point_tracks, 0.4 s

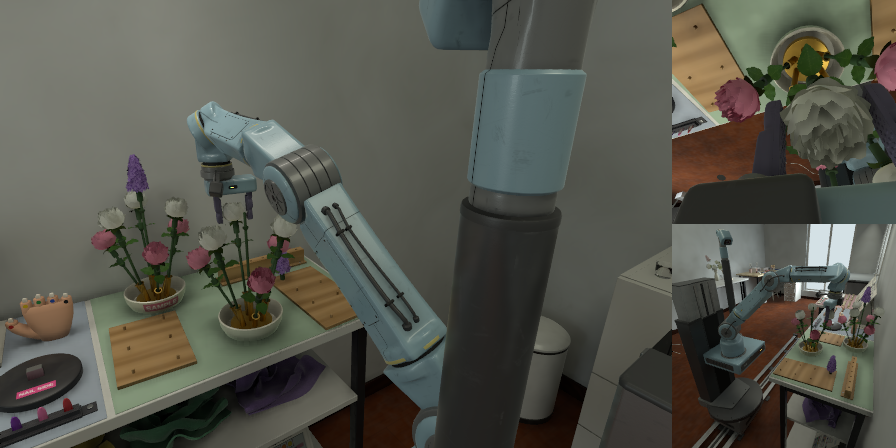R -249 -15 895, 1 95 32, 90 -15 40, 54. Base. Camera 534, 0 -94 -35
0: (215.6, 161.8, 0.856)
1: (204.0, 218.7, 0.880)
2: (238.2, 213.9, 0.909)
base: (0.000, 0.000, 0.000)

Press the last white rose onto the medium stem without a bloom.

0: (217.1, 169.0, 0.858)
1: (207.8, 225.2, 0.884)
2: (237.3, 220.9, 0.910)
